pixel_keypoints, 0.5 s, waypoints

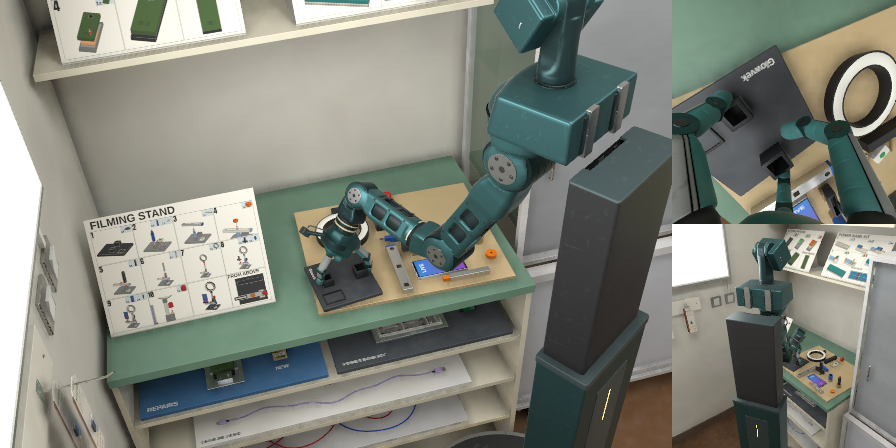R 7 98 1952, -5 53 85, 64 -64 43, 88, tips 0 -73 152, 4 3 140, -68 39 153. Base. Camera 1375, -7 -77 -64

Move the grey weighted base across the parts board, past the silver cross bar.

R504521501491575502513538499t500500500i501500500m500500501 B500500500
